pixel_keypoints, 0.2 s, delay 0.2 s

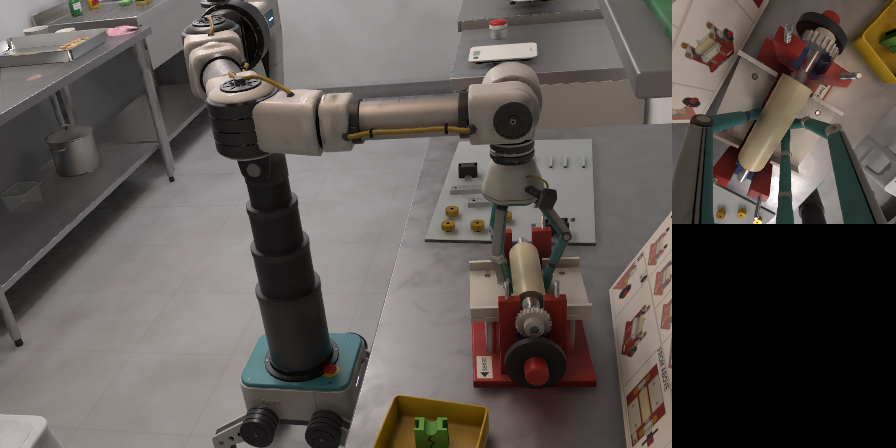R 268 90 1098, 13 89 44, -98 5 19, 22, tips 0 -39 199, 4 5 199, -4 5 199. Base. Camera 727, -13 -88 -46

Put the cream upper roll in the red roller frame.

R675478500707585496648589504t500497500i534517500m467517500 B500500500
